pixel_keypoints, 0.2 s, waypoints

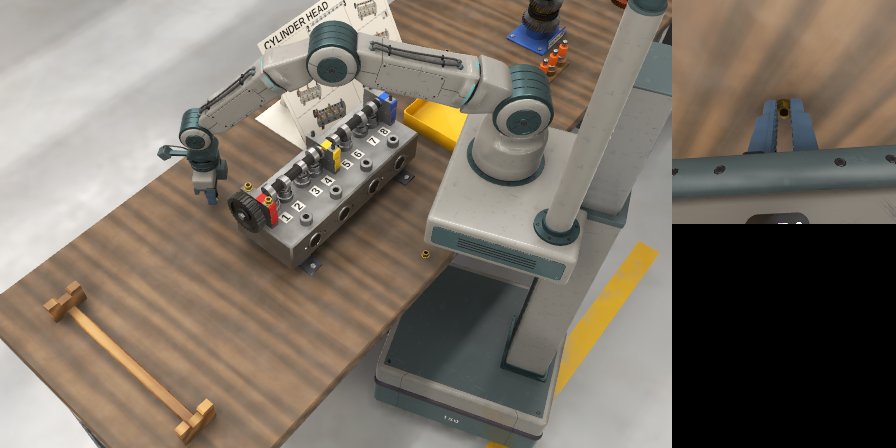R -290 -65 1678, 0 60 80, 0 -80 60, 12. Base. Camera 1312, 0 -61 -80

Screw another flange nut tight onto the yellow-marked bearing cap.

R369404496376460498377449495 B500500500
